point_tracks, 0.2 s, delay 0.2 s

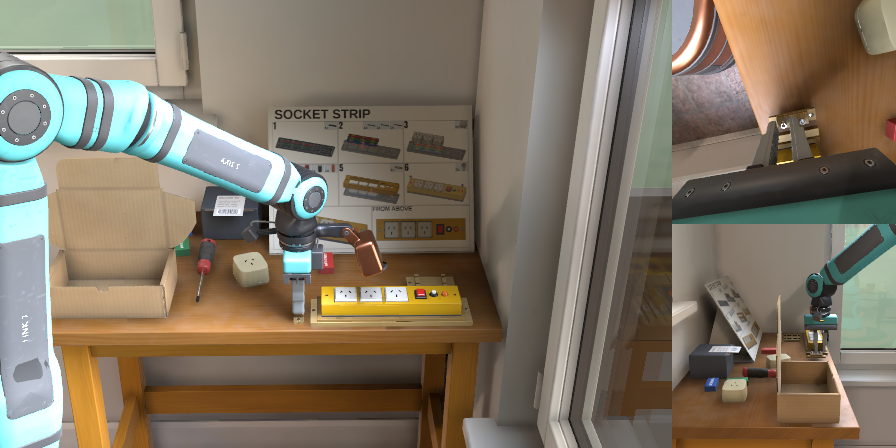R -68 142 1624, 0 88 47, -2 -47 88, 17. Base. Camera 918, 0 -88 -47
0: (296.5, 243.5, 1.568)
1: (297.3, 307.3, 1.608)
2: (297.7, 296.1, 1.641)
base: (0.000, 0.000, 0.000)

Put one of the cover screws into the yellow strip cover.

0: (296.6, 244.5, 1.568)
1: (297.6, 305.4, 1.616)
2: (297.8, 299.3, 1.634)
